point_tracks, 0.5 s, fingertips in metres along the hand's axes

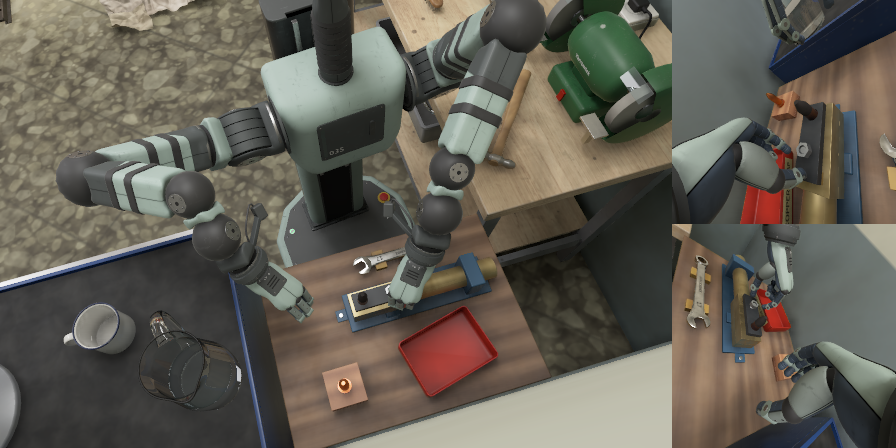R -79 130 823, 6 42 91, 83 48 -27, 47, tips 13 9 105, 18 69 106, 3 69 105, -10 69 102. L 119 129 862, 6 40 91, 45 -83 34, 14, tips 13 -21 105, 13 -58 105, 5 -37 63, -8 -34 56. Base. Camera 937, -6 -41 -91
0: (279.5, 274.6, 0.715)
1: (275.4, 286.4, 0.833)
2: (306.1, 306.2, 0.814)
3 thumb: (0.013, 0.009, 0.105)
4 index: (0.018, 0.069, 0.106)
5 middle: (0.003, 0.069, 0.105)
6 ring: (-0.010, 0.069, 0.102)
10: (403.9, 272.7, 0.752)
11: (402.8, 284.5, 0.867)
12: (395.4, 300.6, 0.856)
13 thumb: (0.013, -0.021, 0.105)
14 index: (0.013, -0.058, 0.105)
15 middle: (0.005, -0.037, 0.063)
16 ring: (-0.008, -0.034, 0.056)
base: (0.000, 0.000, 0.000)

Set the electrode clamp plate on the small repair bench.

0: (278.9, 274.8, 0.715)
1: (274.9, 286.4, 0.833)
2: (305.6, 306.3, 0.814)
4 index: (0.018, 0.070, 0.105)
10: (393.4, 269.2, 0.759)
11: (396.4, 283.0, 0.872)
12: (383.7, 295.2, 0.864)
15 middle: (0.005, -0.037, 0.062)
16 ring: (-0.008, -0.034, 0.055)
